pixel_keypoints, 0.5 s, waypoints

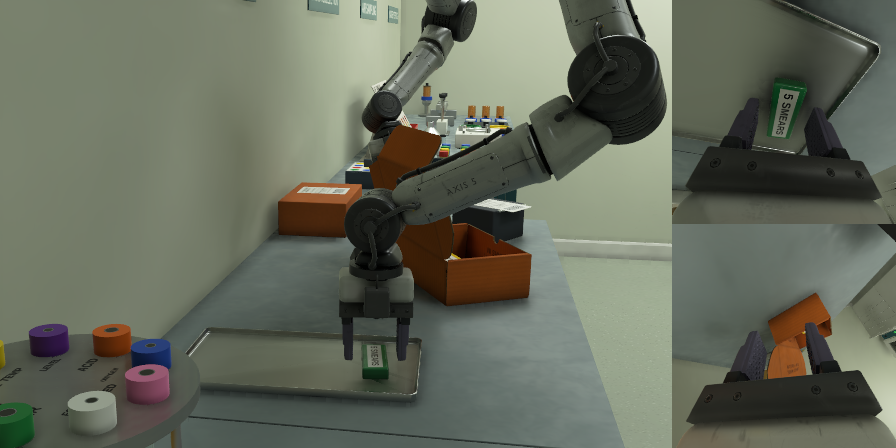R 138 -85 1668, 23 91 -34, 97 -25 -4, 50. L 52 163 1055, 0 97 23, 100 1 -1, 58. Base. Camera 432, 0 -97 -23

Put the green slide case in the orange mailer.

R550364500548445500580432500 L538566502565696502509695503 B500500500
